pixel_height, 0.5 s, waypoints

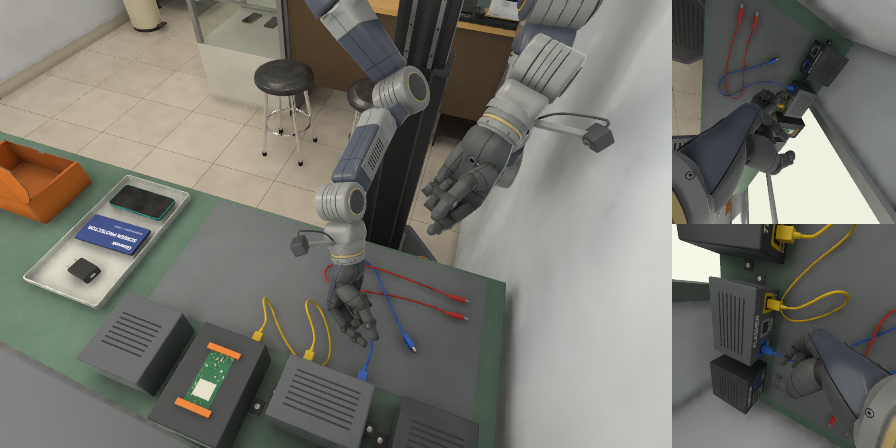R 71 616 240, 54 28 -79, -45 89 1, 8, tips 15 30 124, 16 63 125, 6 44 74, -10 40 66, -22 39 59. L 144 368 301, -72 7 -69, -5 -100 -5, 8, tips 15 -30 124, 16 -64 125, 6 -44 74, -10 -41 66, -21 -40 59. Base. Camera 706, 2 78 62, 100 -3 0

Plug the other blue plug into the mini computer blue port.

R387331080493474559499t500500500i500500501m500500500r500500500l500500500 L437219338500500500499t500500500i500500500m500500500r500500500l500500500
